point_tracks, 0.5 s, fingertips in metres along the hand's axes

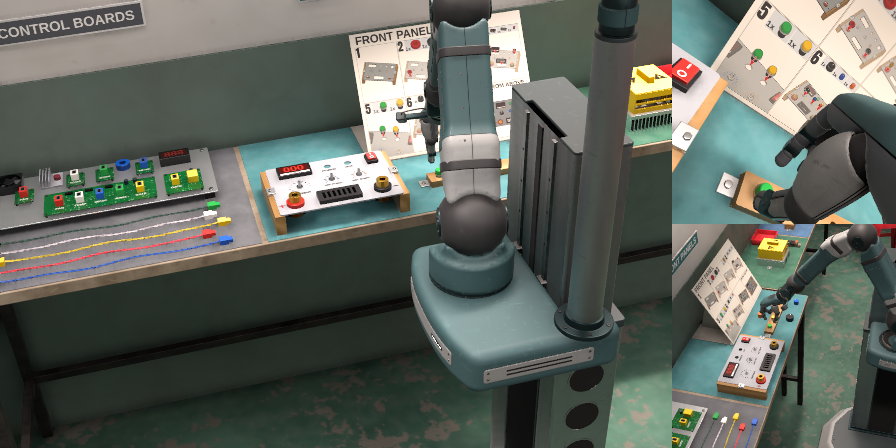R 208 -159 2050, 6 83 56, -1 -56 83, 17, tips 15 25 125, 15 69 125, 7 43 74. Base. Camera 1117, -6 -83 -56
0: (429.3, 101.5, 1.983)
1: (430.2, 154.7, 2.035)
2: (428.7, 146.4, 2.066)
3 thumb: (0.015, 0.025, 0.125)
4 index: (0.015, 0.069, 0.125)
5 middle: (0.007, 0.043, 0.074)
base: (0.000, 0.000, 0.000)

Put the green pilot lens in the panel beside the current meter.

0: (433.6, 102.3, 1.983)
1: (434.5, 155.6, 2.035)
2: (433.1, 147.4, 2.065)
4 index: (0.015, 0.068, 0.126)
5 middle: (0.006, 0.043, 0.074)
